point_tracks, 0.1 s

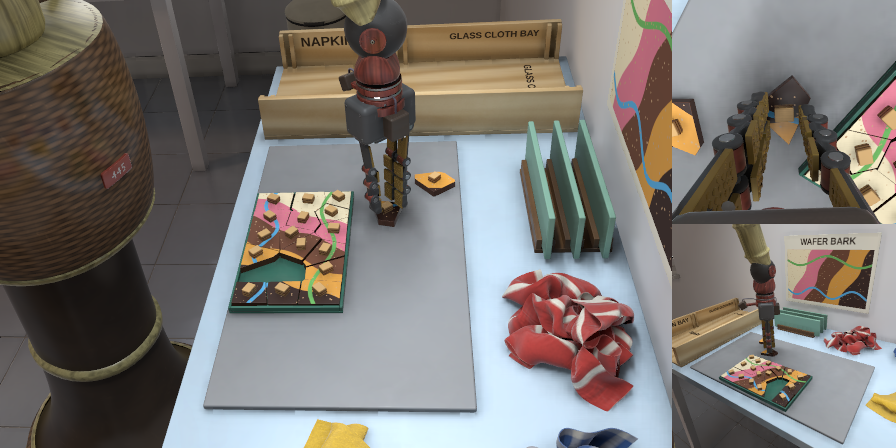R 76 -44 1174, 9 77 63, -82 41 -39, 26. Camera 768, -9 -77 -64
0: (380.6, 128.4, 1.098)
1: (396.3, 188.6, 1.183)
2: (372.5, 200.5, 1.165)

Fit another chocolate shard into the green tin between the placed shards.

0: (380.3, 130.3, 1.101)
1: (396.0, 190.3, 1.186)
2: (372.3, 202.1, 1.168)
